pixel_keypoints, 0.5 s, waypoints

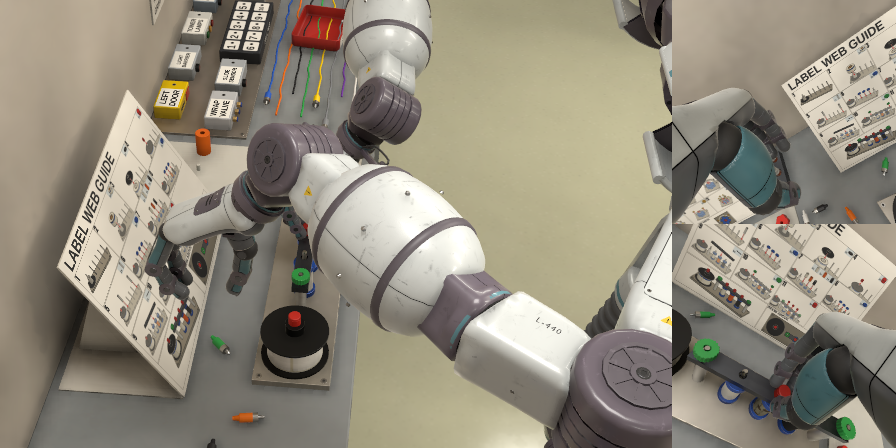R -47 0 1670, -2 74 67, -100 -8 6, 12, tips 21 38 153, 34 68 155, 9 73 154. L -163 72 1297, -2 74 67, 100 7 -5, 44, tips 21 -26 153, 30 -90 155, 6 -90 154. Base. Camera 2088, 2 -74 -67

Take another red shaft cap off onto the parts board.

R471412498477497499465496498t502525492i497489494m499485494 L366477500395585500350580500t500500500i500501500m500501500
